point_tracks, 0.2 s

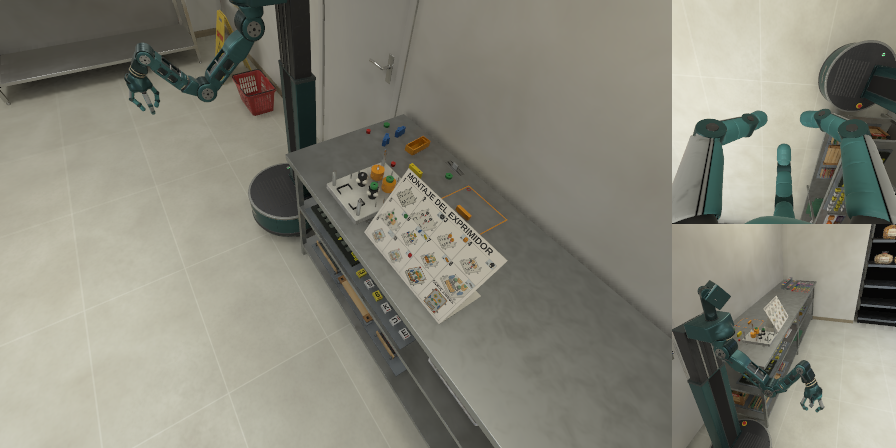R -827 -518 1450, -3 62 79, 100 -4 8, 46, tips 0 -31 152, 27 15 152, -27 16 152. Base. Camera 1005, 3 -61 -79
0: (137.6, 81.0, 1.355)
1: (141.8, 107.0, 1.447)
2: (157.1, 106.7, 1.452)
3: (0.000, -0.031, 0.152)
4: (0.027, 0.015, 0.152)
5: (-0.027, 0.016, 0.152)
base: (0.000, 0.000, 0.000)

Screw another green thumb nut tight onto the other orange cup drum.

0: (137.5, 81.2, 1.355)
1: (141.8, 107.2, 1.447)
2: (157.1, 107.0, 1.452)
base: (-0.054, 0.002, -0.058)
